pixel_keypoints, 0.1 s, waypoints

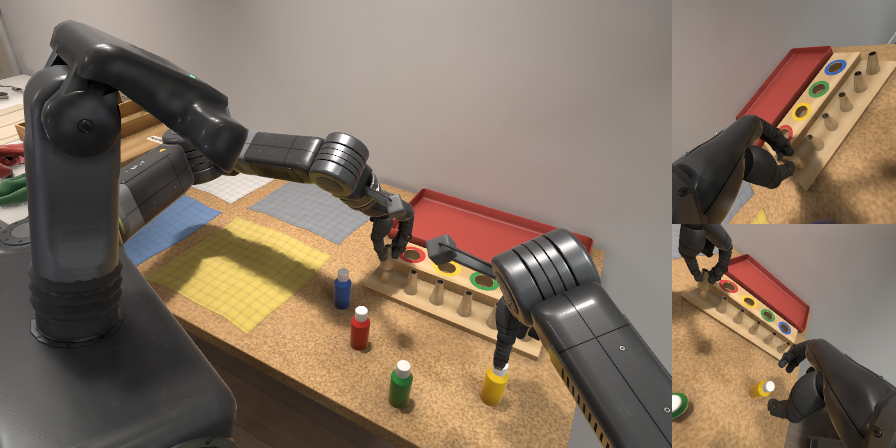R 224 154 606, -3 82 57, 54 -46 70, 49, tips 15 15 125, 24 79 125, 6 79 125, -10 40 66, -21 39 60. L 93 49 821, -2 83 56, -80 32 -51, 8, tips 15 -35 124, 23 -56 125, 7 -60 125, -10 -43 56, -22 -42 51. Base. Camera 1380, 3 -83 -56

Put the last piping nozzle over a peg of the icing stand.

R694570500662704497678650502t500500500i500500500m500500500r500500500l499501499 L558454501546545503555539498t499493498i500501500m500507497r500500500l500500500 B500500500
